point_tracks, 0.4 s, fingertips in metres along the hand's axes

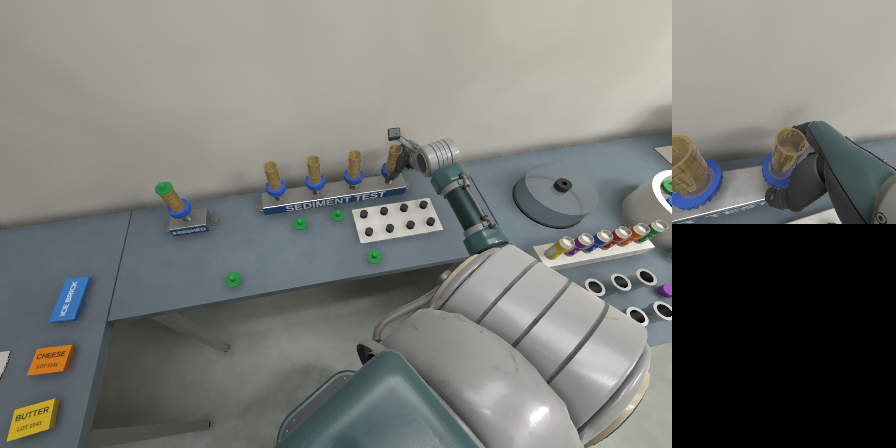R 161 -160 829, -39 36 84, 34 -80 50, 57, tips 15 8 124, 24 80 125, 6 81 125, -10 41 57, -22 41 51. Base. Head -38 58. Camera 710, 0 -53 -85
0: (418.0, 141.8, 0.728)
1: (387.9, 176.7, 0.810)
2: (394.5, 157.8, 0.849)
3 thumb: (0.015, 0.008, 0.124)
4 index: (0.024, 0.080, 0.125)
5 middle: (0.006, 0.081, 0.125)
6 ring: (-0.010, 0.041, 0.057)
7 little: (-0.022, 0.041, 0.051)
base: (0.000, 0.000, 0.000)
head: (-0.669, 1.004)

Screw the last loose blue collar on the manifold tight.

0: (416.1, 133.1, 0.745)
1: (395.6, 176.3, 0.811)
2: (385.6, 157.5, 0.848)
3 thumb: (0.015, 0.011, 0.124)
4 index: (0.024, 0.081, 0.125)
6 ring: (-0.010, 0.040, 0.062)
7 little: (-0.021, 0.039, 0.059)
